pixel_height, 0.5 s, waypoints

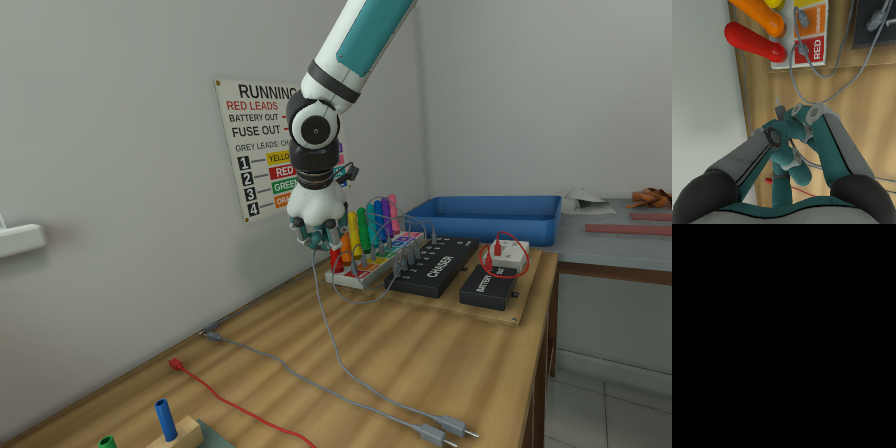R -58 186 588, -11 89 44, -14 43 -89, 23, tips 0 31 93, 12 -2 144, 10 -6 122, 7 -16 111, -11 -3 143. Base. Camera 319, -3 24 97, 99 13 0

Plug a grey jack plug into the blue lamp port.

R367223151464561519501t500497507i489502493m496497495r506498489l507500497 B500500500
